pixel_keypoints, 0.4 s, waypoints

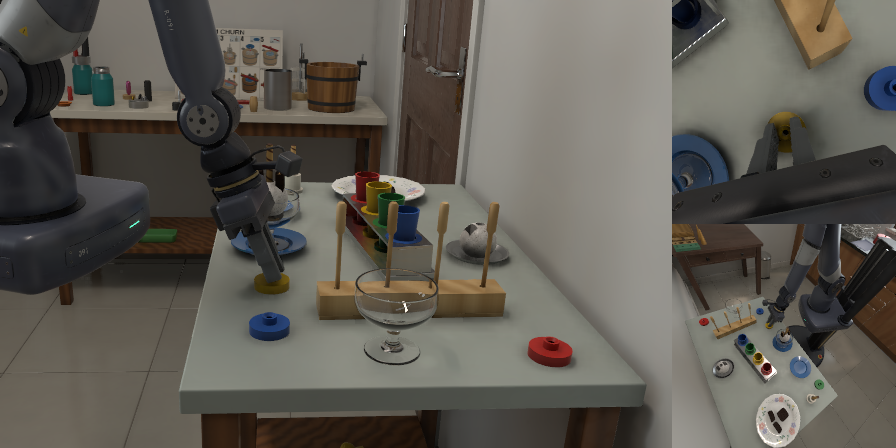R -86 61 928, 34 90 29, -6 33 -94, 17. Camera 395, 4 -94 -33

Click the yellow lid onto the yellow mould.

R405445500440556497436569503
